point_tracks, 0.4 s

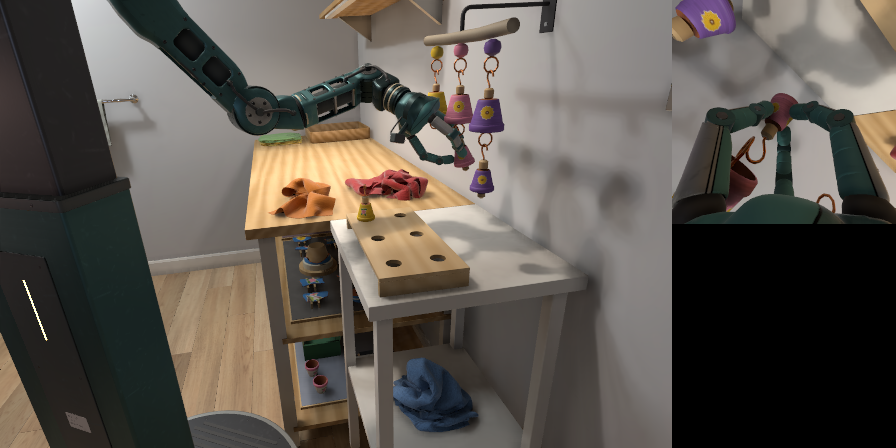R 253 -152 861, 74 65 17, -15 -8 98, 26, tips 0 -23 152, 14 8 150, -20 12 153. Base. Camera 386, -6 -93 -36
0: (414.0, 111.9, 0.841)
1: (459.1, 150.2, 0.839)
2: (449.5, 152.2, 0.884)
3: (0.000, -0.023, 0.152)
4: (0.014, 0.008, 0.150)
5: (-0.020, 0.012, 0.153)
base: (0.000, 0.000, 0.000)

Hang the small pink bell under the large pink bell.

0: (417.8, 112.1, 0.834)
1: (457.7, 155.2, 0.839)
2: (450.9, 156.7, 0.869)
3: (0.000, -0.016, 0.150)
4: (0.013, 0.008, 0.149)
5: (-0.012, 0.006, 0.149)
